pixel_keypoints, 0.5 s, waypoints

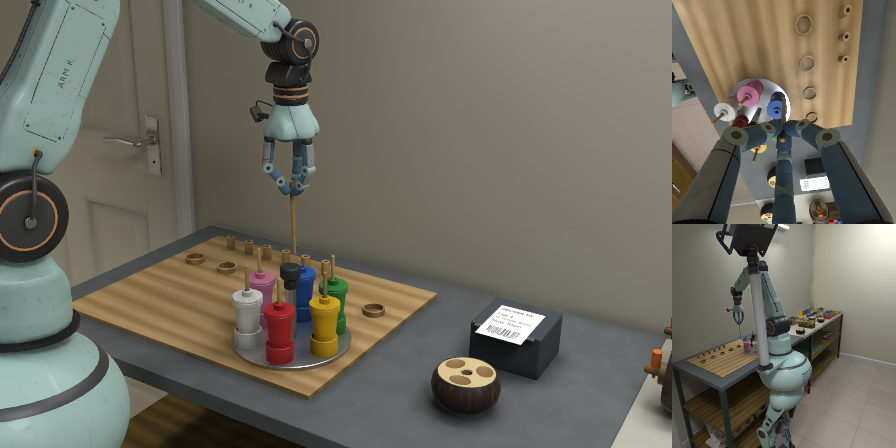R -76 -66 1408, 0 93 36, 96 -10 26, 2, tips 0 -10 147, 7 4 147, -7 5 147. Base. Camera 683, 1 -94 -35

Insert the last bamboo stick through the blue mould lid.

R462348473458452474468451474t500505498i494496496m506496496 B499500500
